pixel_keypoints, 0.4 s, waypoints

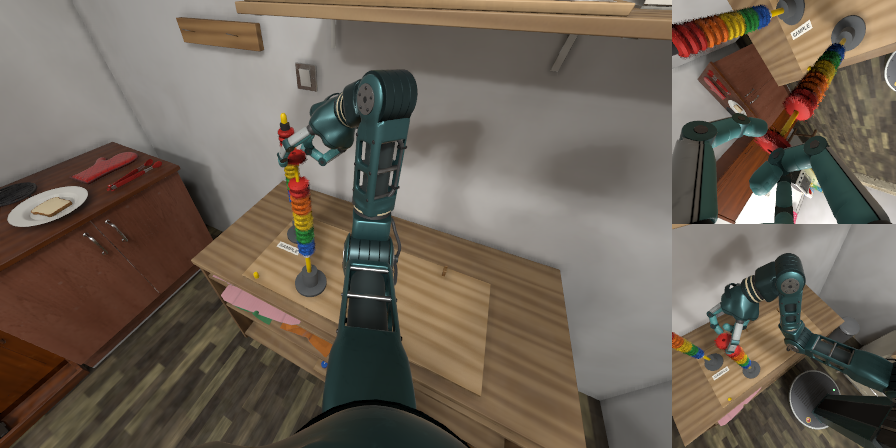R -71 -135 534, -60 42 68, 2 85 -52, 47, tips 0 -30 141, -19 -11 99, -39 22 153. Base. Head 23 45. Camera 772, 0 -71 -70

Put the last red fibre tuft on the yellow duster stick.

R499358523468401512466427528t500504499i500500500m507496499 B500500500
